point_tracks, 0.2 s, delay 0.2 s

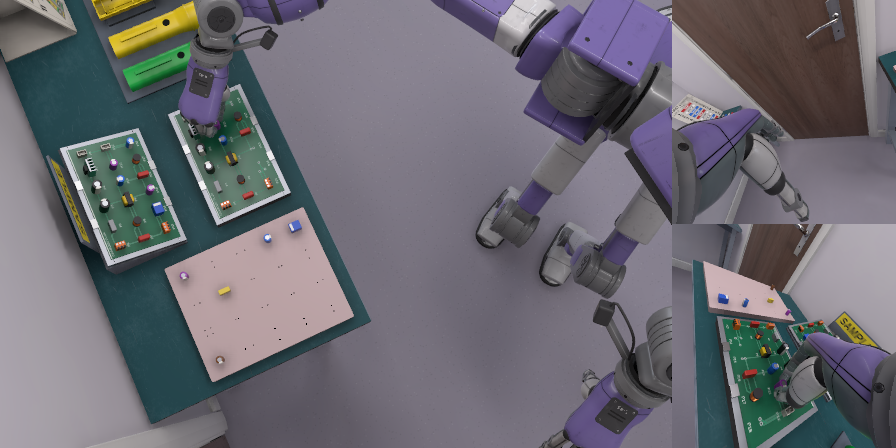R -204 -173 1285, -3 24 97, -36 90 -24, 1, tips 15 36 124, 16 60 125, 6 44 68, -10 41 60. L 308 253 1002, -1 20 98, 53 -83 18, 96, tips 15 12 123, 21 -106 124, 4 -106 125, -13 -107 122. Base. Camera 2048, 2 -21 -98
0: (205.1, 92.2, 1.169)
1: (217.0, 115.9, 1.288)
2: (212.2, 126.6, 1.283)
3: (0.015, 0.036, 0.124)
4: (0.016, 0.060, 0.125)
5: (0.006, 0.044, 0.068)
6: (-0.010, 0.041, 0.060)
10: (600.2, 418.5, 0.885)
11: (588.4, 376.0, 1.013)
12: (547.2, 452.9, 0.992)
13: (0.015, 0.012, 0.123)
14: (0.021, -0.106, 0.124)
15: (0.004, -0.106, 0.125)
16: (-0.013, -0.107, 0.122)
base: (0.000, 0.000, 0.000)

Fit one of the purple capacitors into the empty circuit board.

0: (205.2, 92.4, 1.170)
1: (217.3, 115.6, 1.289)
2: (212.0, 127.3, 1.283)
3: (0.015, 0.034, 0.124)
4: (0.015, 0.062, 0.125)
10: (600.3, 418.4, 0.885)
11: (588.5, 375.9, 1.013)
12: (547.2, 452.8, 0.992)
